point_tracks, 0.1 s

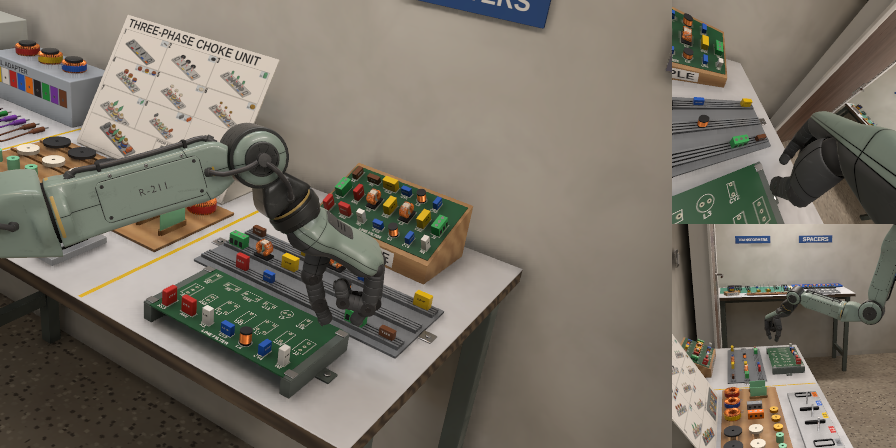R 7 121 986, -7 89 44, 100 4 8, 11, tips 19 35 148, 20 78 150, 8 53 90, -13 49 79. Base. Camera 628, 12 -89 -45
0: (347.7, 233.6, 0.933)
1: (328.9, 312.2, 0.984)
2: (352.1, 313.0, 0.987)
3: (0.019, 0.035, 0.148)
4: (0.020, 0.078, 0.150)
5: (0.008, 0.053, 0.090)
6: (-0.013, 0.049, 0.079)
base: (0.000, 0.000, 0.000)

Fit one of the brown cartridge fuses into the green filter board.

0: (365.5, 233.6, 0.950)
1: (346.4, 311.4, 1.001)
2: (367.9, 308.9, 1.010)
3: (0.020, 0.035, 0.148)
